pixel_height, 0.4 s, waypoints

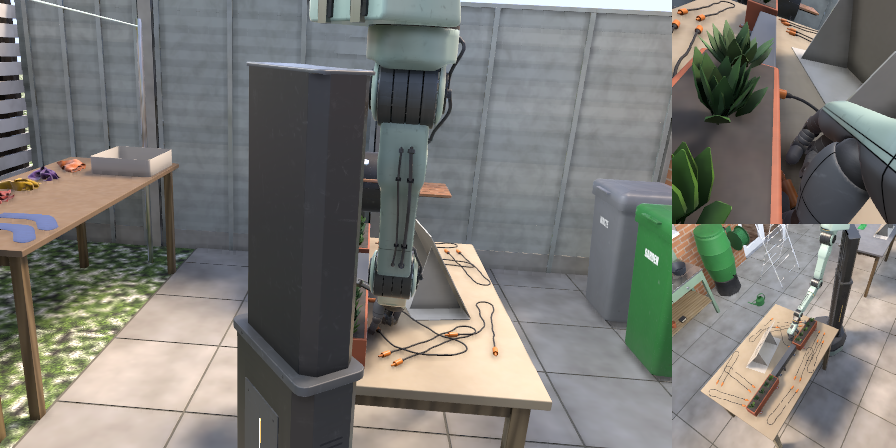R 162 803 1536, -26 96 11, 40 0 92, 22, tips 22 27 129, 23 85 131, 8 53 89, -13 48 80. Base. Camera 803, 1 30 96, 100 -5 0

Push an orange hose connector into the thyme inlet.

R379328000500534499499t500500500m500500499r500500500 B500500500
